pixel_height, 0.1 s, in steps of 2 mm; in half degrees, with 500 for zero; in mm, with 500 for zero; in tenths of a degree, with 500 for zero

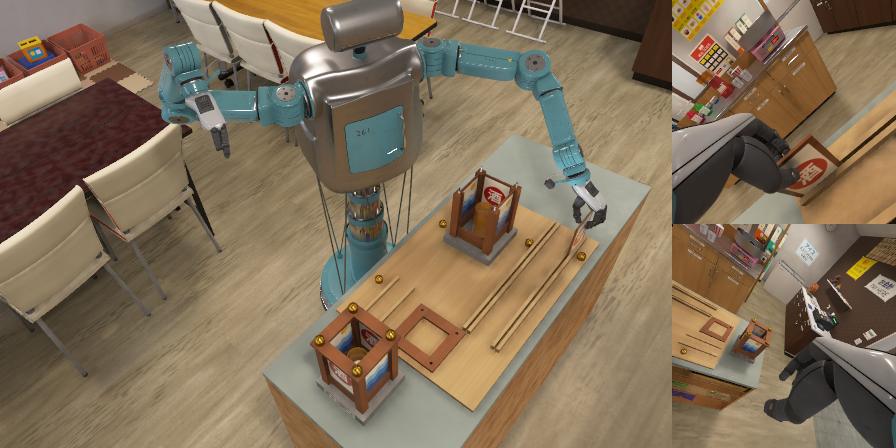R -347 746 984, 1 100 -1, 42 -1 -91, 20, tips 15 22 124, 15 71 126, 7 43 74. L 630 1163 1040, 0 100 0, -73 0 69, 12, tips 15 -33 124, 21 -61 125, 4 -59 125. Base. Camera 2101, -7 73 68, 100 10 0

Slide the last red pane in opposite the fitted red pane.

R222147678500500500501t500500500i501500500m499500499 L583221469500500500493t500497500i500504500m500505500 B500500500
